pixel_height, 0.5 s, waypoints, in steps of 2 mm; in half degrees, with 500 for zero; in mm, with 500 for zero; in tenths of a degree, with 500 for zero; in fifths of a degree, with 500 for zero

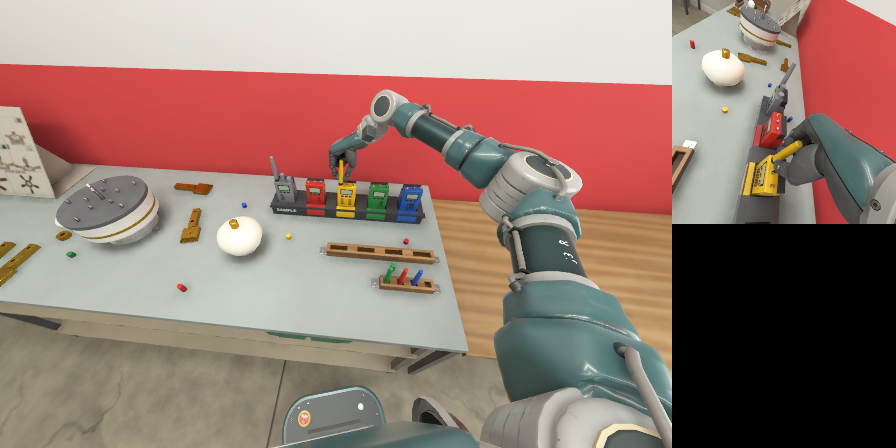R 14 423 536, -5 99 -14, -92 1 39, 1, tips 14 35 124, 17 58 126, 6 44 70, -10 40 63, -21 40 56. Base. Head -9 50. Camera 1377, 0 77 64, 100 0 0

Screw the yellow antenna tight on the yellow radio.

R340175477501592501499t503515495i502485494m500500495r500501495l500501497 B500500500 E503500
